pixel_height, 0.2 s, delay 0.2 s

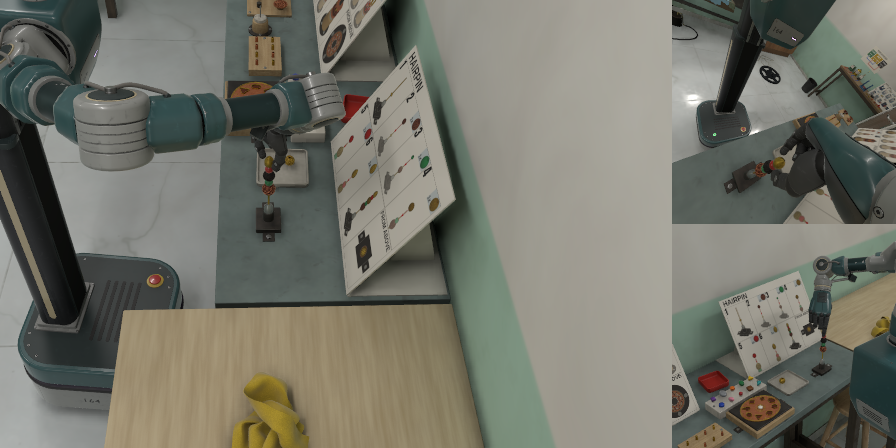R -49 895 941, -1 100 -1, -64 0 77, 14, tips 15 27 124, 15 67 126, 6 43 74, -10 40 66, -22 39 60. Base. Camera 1069, 6 75 66, 100 -8 0

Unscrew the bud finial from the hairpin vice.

R269157175500604498492t500505500i500493500m500500500l500500500 B500500500
